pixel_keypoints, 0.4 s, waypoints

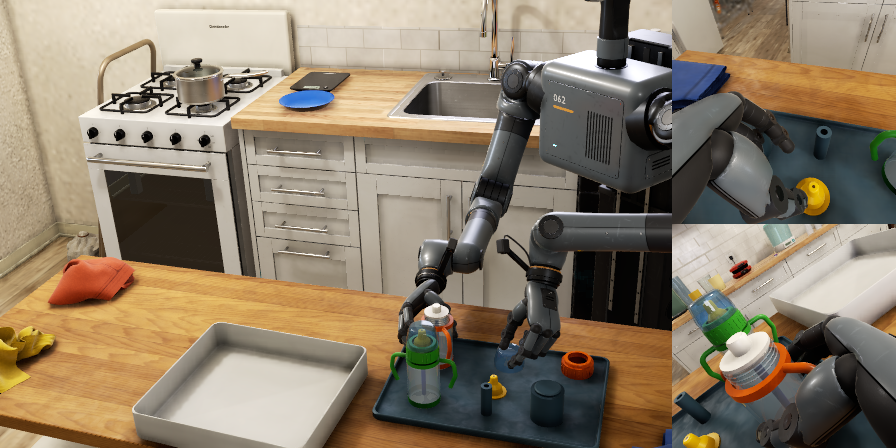R 195 221 1725, 38 72 -58, -92 22 -32, 54, tips 17 11 124, 27 80 125, 6 82 124, -15 77 121. L 321 234 1604, -45 81 37, -25 -51 82, 23, tips 16 -19 124, 26 -73 125, 6 -44 75, -13 -40 67. Base. Camera 1021, -7 -90 -43

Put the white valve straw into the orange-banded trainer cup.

R573597501612660499585672502t501512499i499493499m500496499r500498500 L708613500668678501678702498t500500500m500500500r500500500 B500500500
